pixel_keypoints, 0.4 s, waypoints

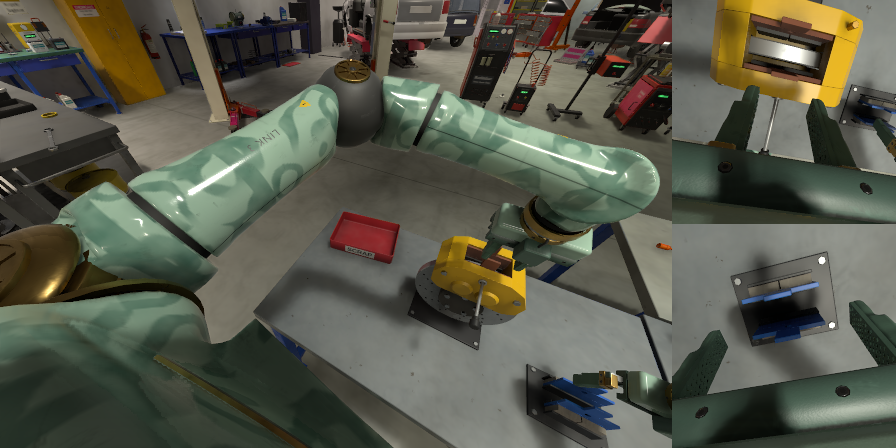R 540 334 434, 13 54 83, 86 35 -36, 110. L 313 64 426, 14 51 85, 87 35 -35, 44. Base. Camera 695, 0 -70 -71

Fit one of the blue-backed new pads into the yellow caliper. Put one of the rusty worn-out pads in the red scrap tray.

R843764539743730516807775549 L701502539682559530645539529 B500500500
